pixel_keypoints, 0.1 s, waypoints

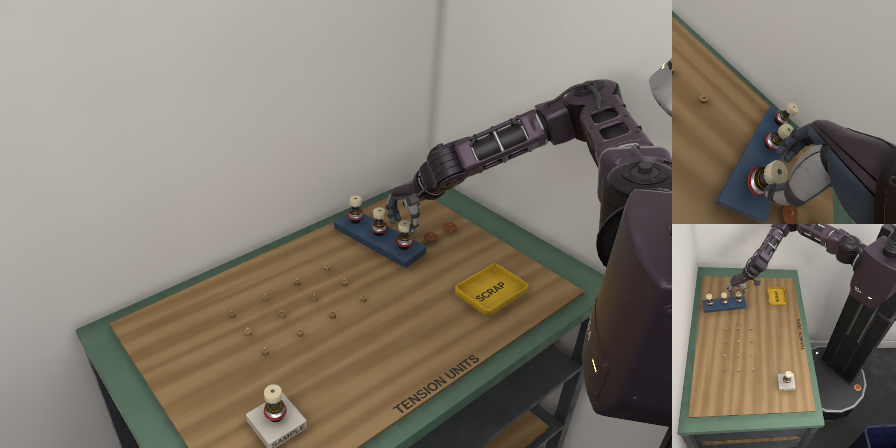R 140 -2 1285, 2 81 58, -59 -46 66, 36, tips 11 14 105, 20 63 105, 5 63 105, -8 34 55, -18 33 50. Base. Camera 837, -2 -81 -58

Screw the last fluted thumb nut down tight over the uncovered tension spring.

R569424500575504503557491496t500501500i500500500m500501500r500500500l500500500 B500500500
